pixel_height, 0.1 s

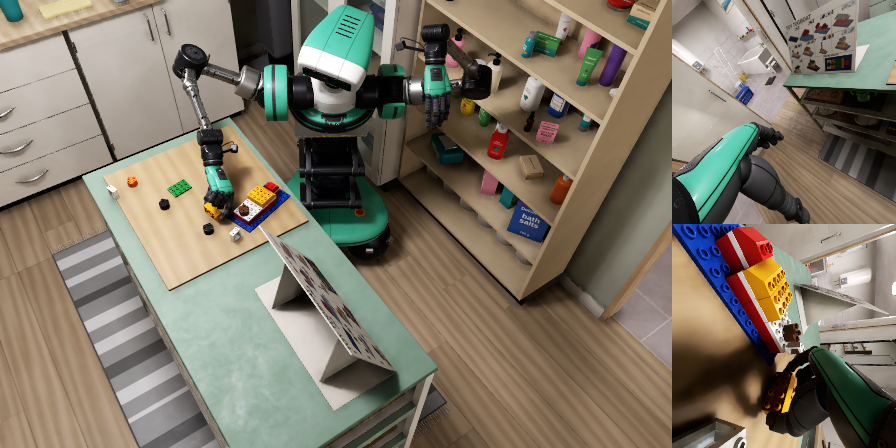R -354 1372 1162, -39 82 -42, 73 0 -68, 38, tips 15 11 125, 15 84 125, 6 44 64, -9 41 58, -21 40 52. L 289 1135 1359, 0 100 -1, -6 1 100, 96, tips 15 12 123, 21 -106 124, 4 -106 125, -13 -107 122, -28 -104 102. Base. Camera 1412, 1 78 63, 100 -1 0

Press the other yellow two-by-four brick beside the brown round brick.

R212203069500502498485t501519498i501481498m500501499r499501499l500500499 L426110276500500500500t500500500
